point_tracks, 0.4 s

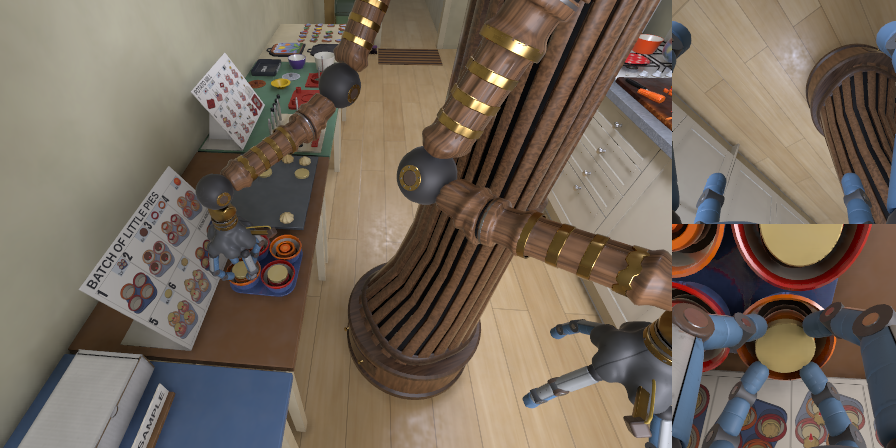R -271 123 969, 1 70 72, -71 51 -48, 52, tips 0 -35 179, 37 0 179, 0 37 178, -36 0 178. L 440 288 573, 1 70 72, -100 8 -6, 195, tips 0 110 179, 110 0 179, 0 -110 179, -110 0 179. Base. Camera 841, -1 -70 -72
0: (230.9, 238.0, 0.883)
1: (251.2, 258.7, 0.987)
2: (230.0, 272.9, 0.952)
3: (0.000, -0.035, 0.179)
4: (0.037, 0.000, 0.179)
5: (0.000, 0.037, 0.178)
6: (-0.036, 0.000, 0.178)
10: (638.0, 364.2, 0.487)
11: (532.5, 398.8, 0.567)
12: (652.9, 385.4, 0.579)
13: (0.000, 0.110, 0.179)
14: (0.110, 0.000, 0.179)
15: (0.000, -0.110, 0.179)
16: (-0.110, 0.000, 0.179)
base: (0.000, 0.000, 0.000)

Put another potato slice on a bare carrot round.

0: (229.8, 231.5, 0.874)
1: (252.0, 252.0, 0.980)
2: (227.2, 268.4, 0.940)
3: (0.000, -0.043, 0.179)
4: (0.044, 0.000, 0.179)
5: (0.000, 0.044, 0.179)
6: (-0.042, 0.000, 0.178)
10: (638.0, 363.9, 0.487)
11: (532.6, 398.6, 0.567)
12: (653.0, 385.2, 0.579)
